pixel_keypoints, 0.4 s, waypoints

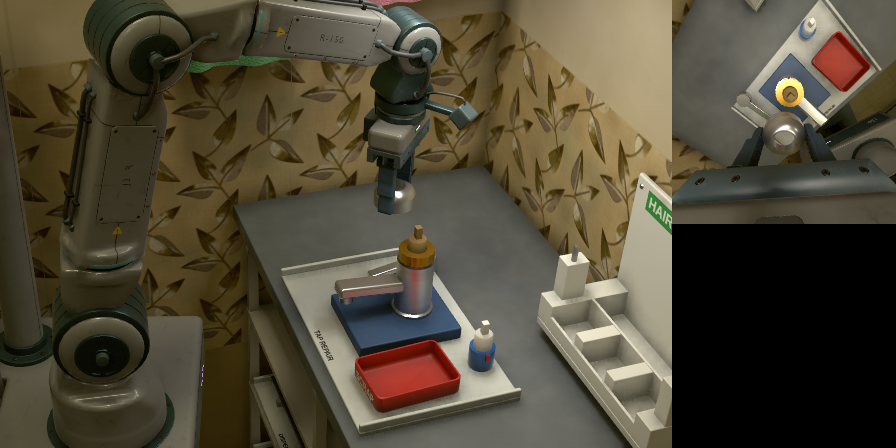R 79 -42 1507, -3 82 56, -40 51 -76, 54. Camera 1853, 3 -83 -56

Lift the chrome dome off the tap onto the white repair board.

R518337537527435531501463540
